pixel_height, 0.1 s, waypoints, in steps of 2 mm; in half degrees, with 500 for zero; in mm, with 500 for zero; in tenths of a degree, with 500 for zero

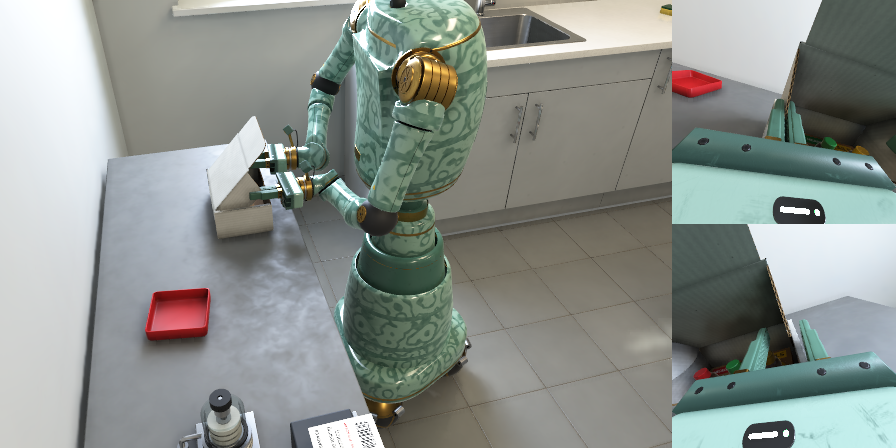R -267 837 1481, -98 -5 -17, -17 5 98, 42. L -215 831 1289, -94 -7 -33, -33 -5 94, 2. Base. Camera 1705, 0 58 81, 100 0 0

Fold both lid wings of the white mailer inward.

R242159435501500498508 L253194436500500497498 B500500500
